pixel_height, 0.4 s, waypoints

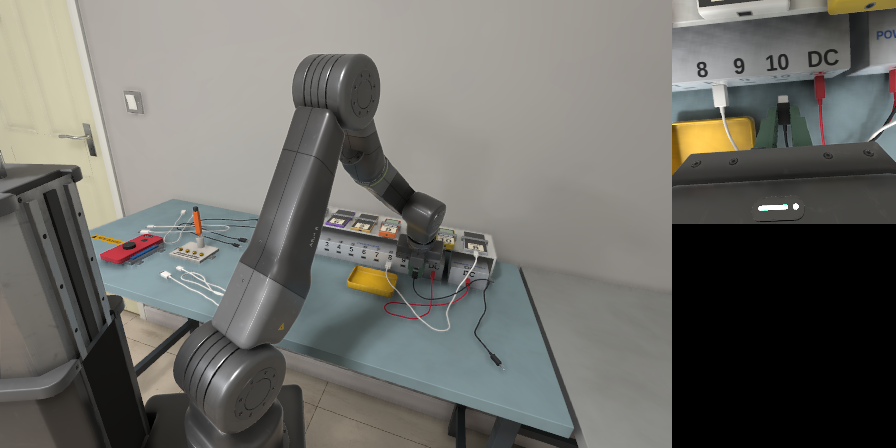R 246 464 764, 13 92 36, 94 0 -33, 14. Base. Camera 505, 2 40 92, 100 -5 0

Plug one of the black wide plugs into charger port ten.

R415271038500500500486 B500500500
